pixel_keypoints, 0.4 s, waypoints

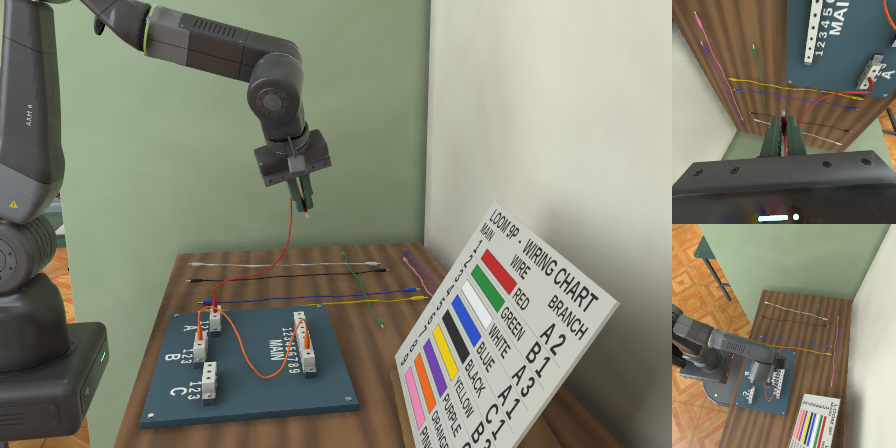R -55 -37 1062, 14 71 69, -94 32 -14, 7. Base. Camera 479, -1 -97 -25

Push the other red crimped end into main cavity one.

R457495511467553524456555525 B500500500
